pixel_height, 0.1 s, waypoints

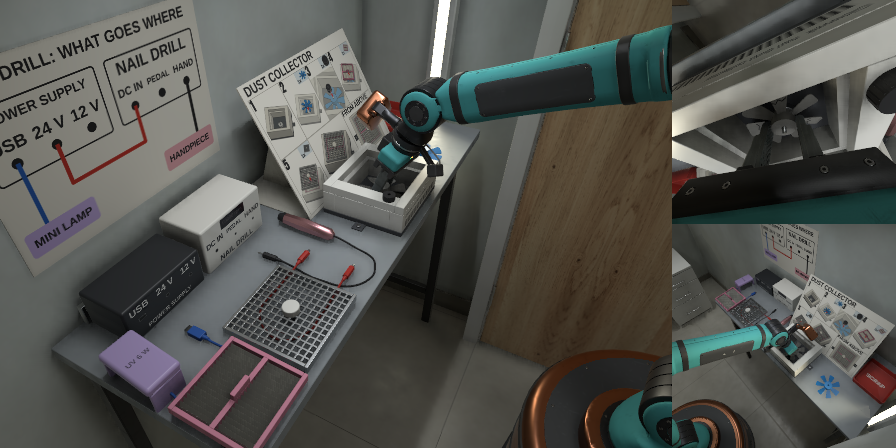R 97 577 858, -30 92 23, -61 0 -79, 32. Camera 621, -1 63 78, 100 1 0

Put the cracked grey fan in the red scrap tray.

R382175064501499500490
